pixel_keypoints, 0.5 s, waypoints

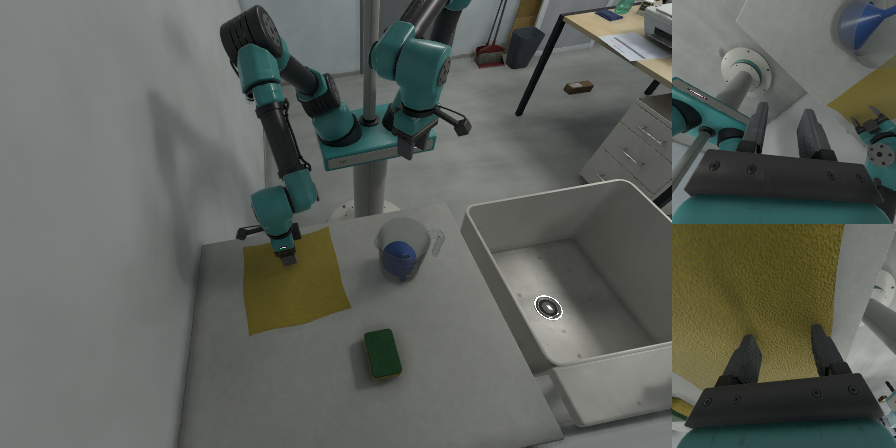R -135 73 850, 8 60 80, -24 -76 60, 62. L 179 -181 719, 7 59 81, -73 58 -35, 38. Camera 1638, -7 -59 -80

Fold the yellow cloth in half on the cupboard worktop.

R413516419428570436426541422 L537399532533470519537444535
